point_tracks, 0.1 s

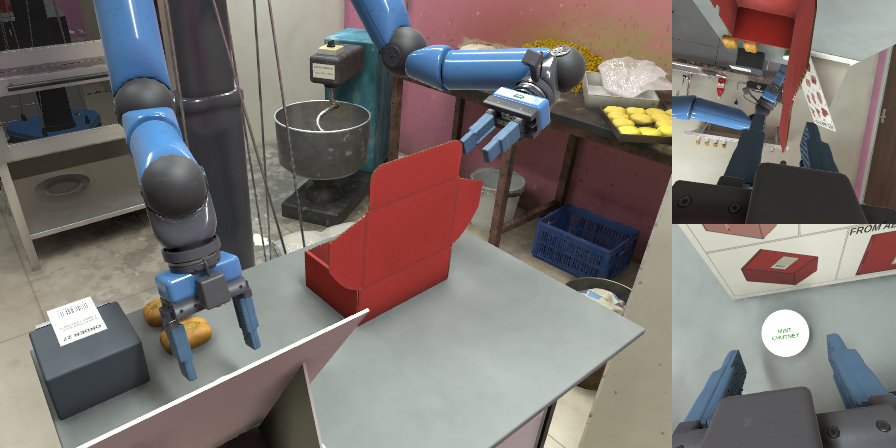R -149 166 697, 19 95 26, -79 30 -53, 80. L 231 -123 872, -72 64 -27, 61 40 -68, 36. Base. Camera 604, 0 -87 -50
0: (195.7, 265.7, 0.665)
1: (253.3, 335.6, 0.723)
2: (183.1, 369.1, 0.670)
10: (524.0, 103.2, 0.904)
11: (491.7, 152.0, 0.853)
12: (464.2, 141.5, 0.892)
base: (0.000, 0.000, 0.000)

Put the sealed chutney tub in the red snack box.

0: (203.1, 294.0, 0.675)
1: (259.3, 360.4, 0.733)
2: (190.9, 395.8, 0.680)
10: (524.1, 103.3, 0.904)
11: (491.9, 152.2, 0.853)
12: (464.3, 141.6, 0.891)
